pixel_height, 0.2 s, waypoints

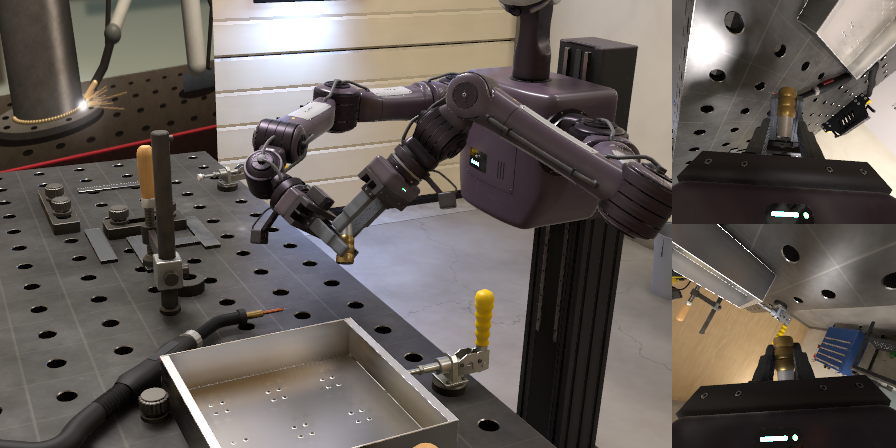R 21 511 1259, 65 39 -65, 44 51 74, 24. L 25 479 1281, -69 72 -7, -44 -50 -75, 38. Camera 647, 0 35 94, 100 -1 0

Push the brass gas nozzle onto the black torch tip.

R344249136500500500476 L349222174500500500510
